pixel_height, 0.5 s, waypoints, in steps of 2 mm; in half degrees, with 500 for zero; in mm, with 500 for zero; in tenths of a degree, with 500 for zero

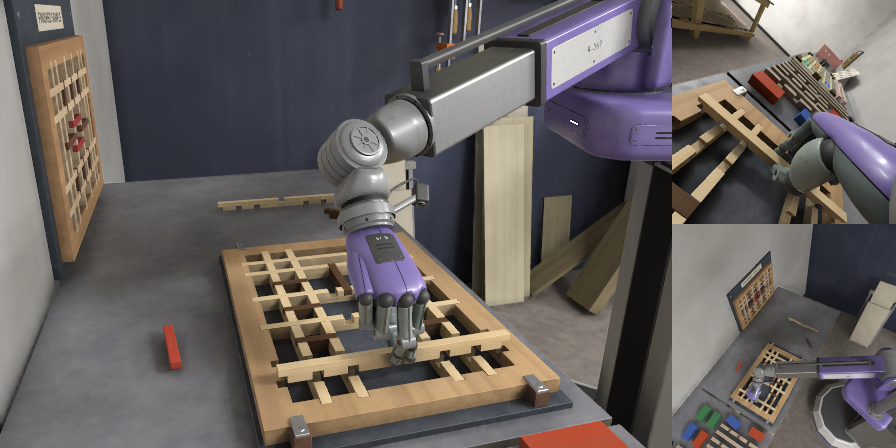R 70 353 563, 0 100 -4, 33 -3 -94, 7, tips 15 36 122, 24 58 122, 6 57 123, -8 29 64, -17 31 57. Base. Camera 1202, 0 34 94, 100 0 0

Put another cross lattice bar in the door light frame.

R397355419500500500493t501519492i499493498m499489495r499500499l501500501 B500500500
